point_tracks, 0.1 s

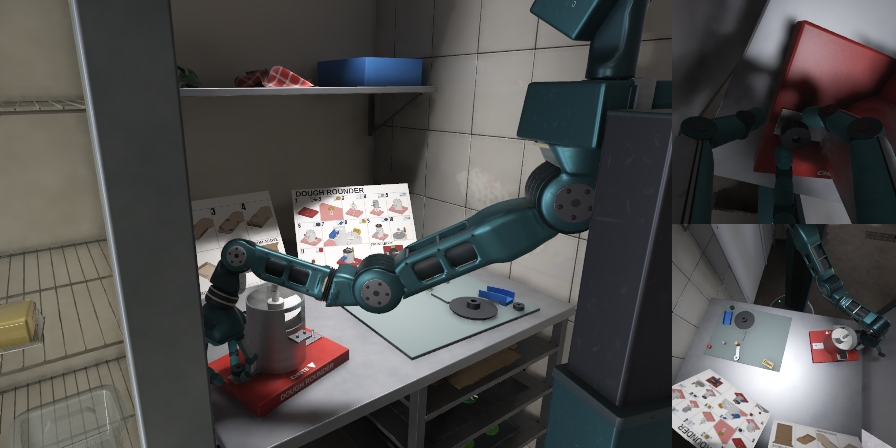R -208 297 911, 12 93 36, 81 -30 51, 40, tips 0 -28 152, 25 14 153, -24 14 153. Base. Camera 601, -1 -96 -29
0: (218.6, 319.9, 0.868)
1: (217.4, 377.7, 0.896)
2: (245.0, 363.7, 0.926)
3: (0.000, -0.028, 0.152)
4: (0.025, 0.014, 0.153)
5: (-0.024, 0.014, 0.153)
base: (0.000, 0.000, 0.000)

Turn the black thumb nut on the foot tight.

0: (222.9, 315.2, 0.886)
1: (221.5, 372.0, 0.914)
2: (248.5, 358.5, 0.944)
3: (0.000, -0.027, 0.152)
4: (0.025, 0.015, 0.152)
